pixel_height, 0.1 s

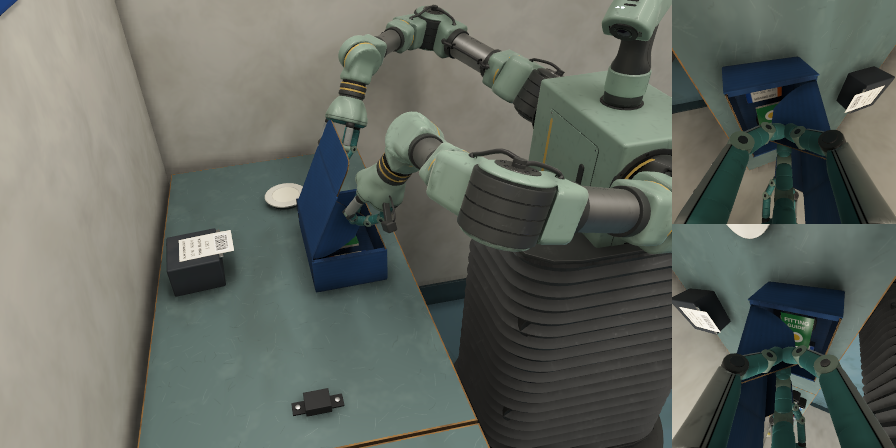R -41 629 1069, -27 85 -45, 94 13 -32, 1, tips 0 -8 146, 5 1 145, -10 5 149. L -1 628 859, -42 85 32, -75 -13 -64, 1, tips 0 7 145, 5 -2 146, -11 -6 148. Base. Camera 796, -4 60 80, 100 7 0

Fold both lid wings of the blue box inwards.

R346176127484493508501t500512493i485493490m521489486 L368232127512507513502t500489494i484507489m520512487 B500500500
